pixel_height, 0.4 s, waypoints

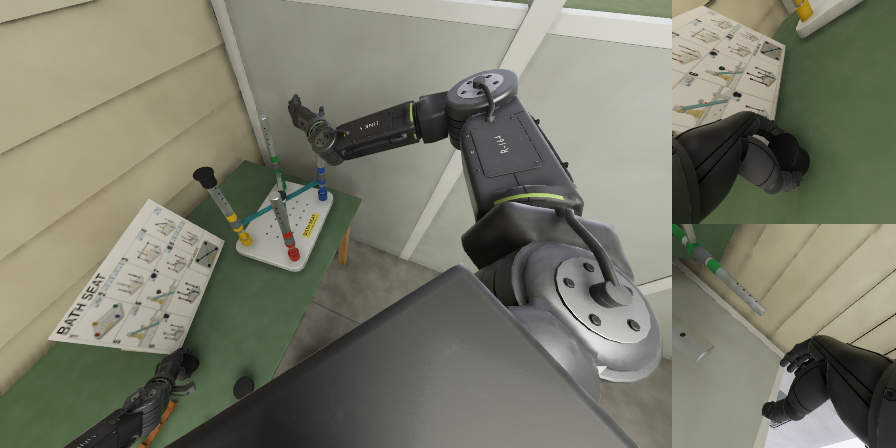R -74 341 635, 19 0 98, -98 0 19, 52, tips 12 7 104, 17 71 106, 3 72 106, -10 72 102, -23 73 92. L -448 807 34, 0 100 0, 43 0 -90, 34, tips 13 -16 104, 20 -63 105, 6 -63 105, -8 -33 53, -18 -33 48. Base. Camera 831, 0 82 57, 100 0 0

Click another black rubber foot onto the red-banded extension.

R309108489501500500501t500500500i500501500m500500500r500501500l500499500 L185363038500500500483t500486498i500509499m499508498r500500497l500500497 B500500500
